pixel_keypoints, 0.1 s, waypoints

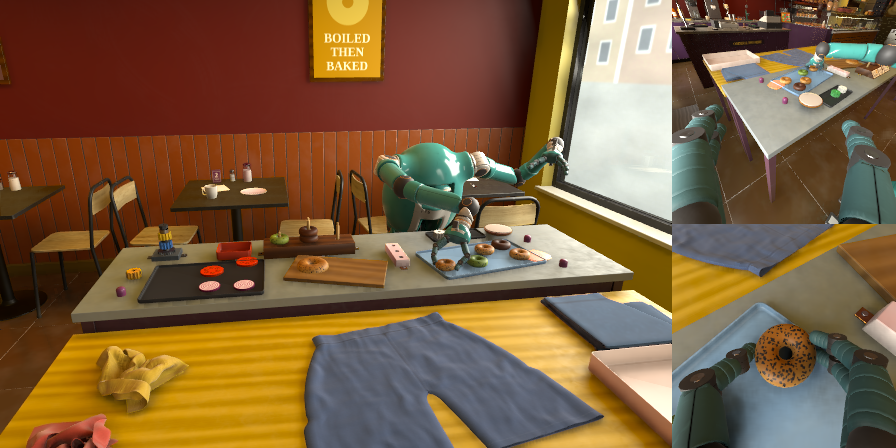R 378 134 1524, -43 83 -35, -86 -26 45, 59, tips 0 -38 145, 12 36 147, -12 40 147. L 944 -245 1983, -47 58 -67, -87 -17 47, 126, tips 0 75 145, 12 -74 147, -12 -74 147. Base. Camera 1514, 0 -94 -33

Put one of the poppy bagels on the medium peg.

R620508498618556500600548495t500507499i500498500m500493500 B500500500
